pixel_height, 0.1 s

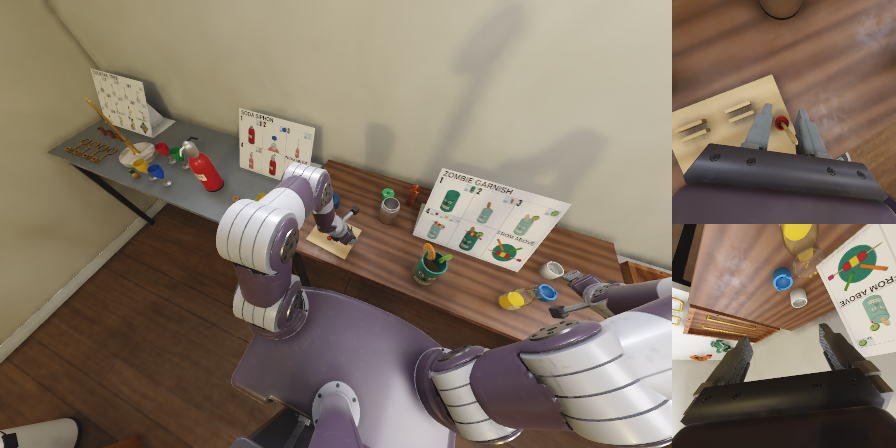R 668 603 165, 59 75 31, -47 1 88, 93. L 64 798 446, 43 87 23, 48 0 -88, 34. Base. Camera 856, 0 84 54, 100 0 0

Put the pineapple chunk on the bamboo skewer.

R586292253500500500500 L349236064 B500500500
